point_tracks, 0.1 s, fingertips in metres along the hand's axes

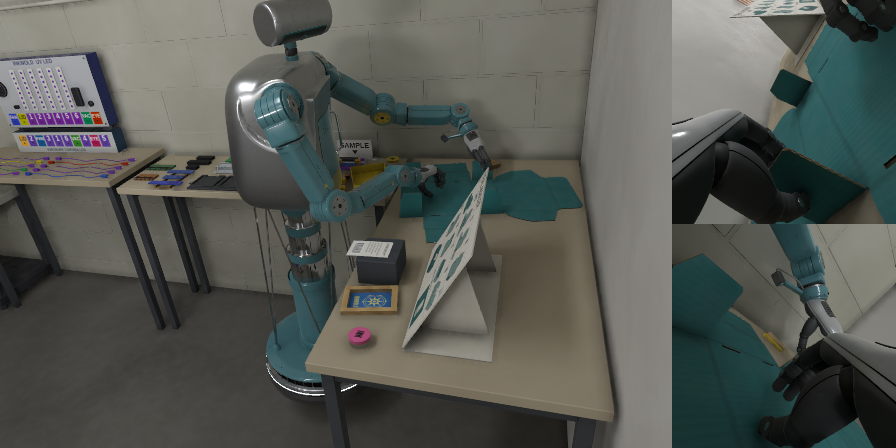R 340 -120 1790, 47 59 66, 63 -75 22, 30, tips 15 25 124, 21 69 126, 4 70 125. L 525 -197 1828, 46 87 19, 2 -23 97, 31, tips 15 -24 125, 21 -70 126, 4 -70 125. Base. Camera 811, -12 -87 -47
0: (421.0, 165.3, 1.711)
1: (429.3, 193.6, 1.784)
2: (437.7, 183.1, 1.795)
3 thumb: (0.015, 0.025, 0.124)
4 index: (0.021, 0.069, 0.126)
5 middle: (0.004, 0.070, 0.125)
10: (469.8, 136.5, 1.805)
11: (482.0, 166.2, 1.852)
12: (485.7, 167.9, 1.803)
13 thumb: (0.015, -0.024, 0.125)
14 index: (0.021, -0.070, 0.126)
15 middle: (0.004, -0.070, 0.125)
base: (0.000, 0.000, 0.000)

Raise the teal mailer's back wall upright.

0: (421.1, 167.7, 1.713)
1: (428.0, 197.6, 1.784)
2: (438.9, 184.2, 1.799)
3 thumb: (0.015, 0.011, 0.126)
5 middle: (0.004, 0.069, 0.125)
10: (470.3, 135.9, 1.806)
11: (482.8, 165.8, 1.850)
12: (485.9, 167.3, 1.807)
13 thumb: (0.015, -0.029, 0.125)
14 index: (0.021, -0.064, 0.126)
15 middle: (0.004, -0.065, 0.125)
